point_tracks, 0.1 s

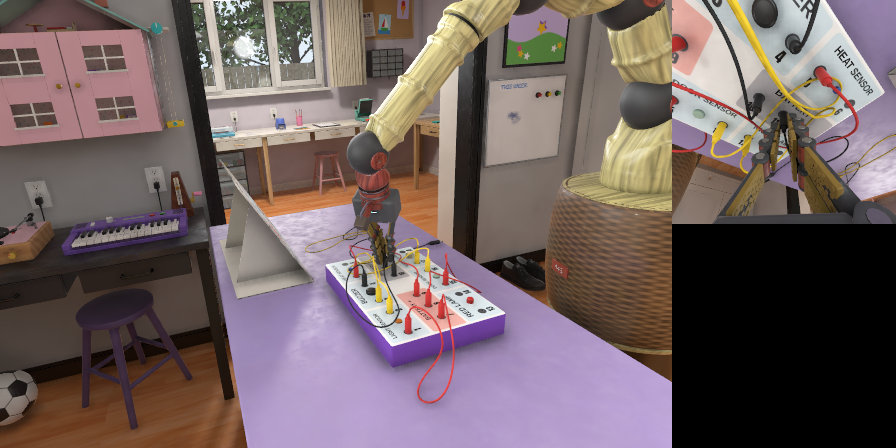R 117 69 980, 20 74 64, -91 -11 41, 11. Base. Camera 490, -6 -94 -34
0: (377.8, 213.8, 0.903)
1: (390.8, 253.3, 0.974)
2: (378.4, 251.5, 0.986)
base: (0.000, 0.000, 0.000)

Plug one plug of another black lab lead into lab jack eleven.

0: (379.8, 216.2, 0.910)
1: (390.9, 256.1, 0.980)
2: (380.5, 254.5, 0.990)
